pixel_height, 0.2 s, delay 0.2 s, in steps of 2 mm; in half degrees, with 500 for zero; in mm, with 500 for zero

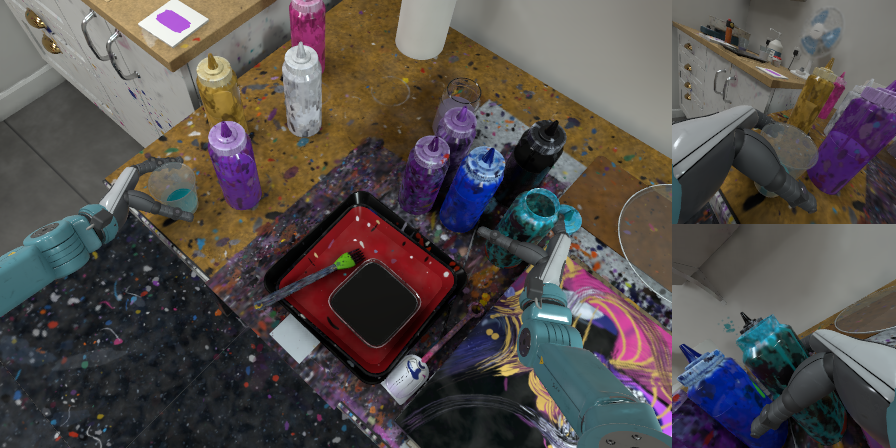R 312 712 383, -47 23 85, 87 -2 49, 96, tips 15 -12 123, 21 105 125, 4 106 126. L -254 753 454, 85 46 27, 30 0 -95, 96, tips 15 12 123, 21 -104 125, 4 -106 126. Camera 1609, 2 89 46, 100 -3 0

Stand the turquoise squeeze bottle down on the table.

R523225452500500500499t500501500i500501500m500500500 L171189429t500500500i500499500m500500500
